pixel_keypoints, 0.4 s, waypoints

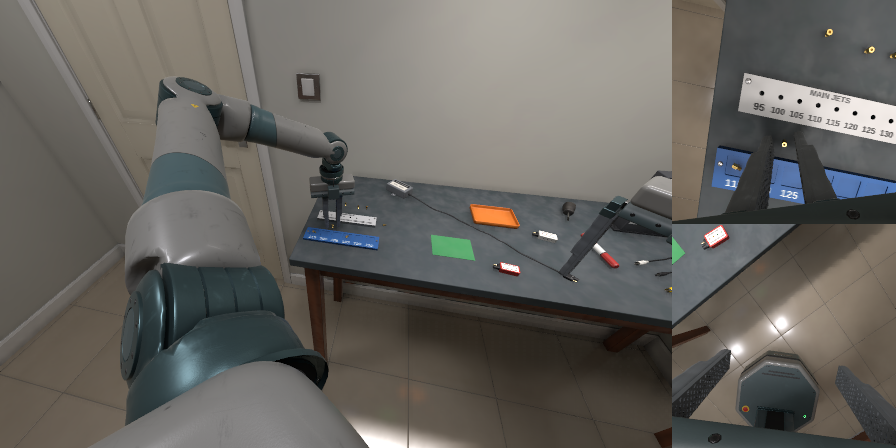R 416 107 388, 0 77 64, 54 54 -65, 128. L -12 -5 881, 0 77 64, 99 -10 11, 26. Camera 583, 0 -77 -64

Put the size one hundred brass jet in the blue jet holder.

R851519499728560499852671499 L495453503498497502493498505
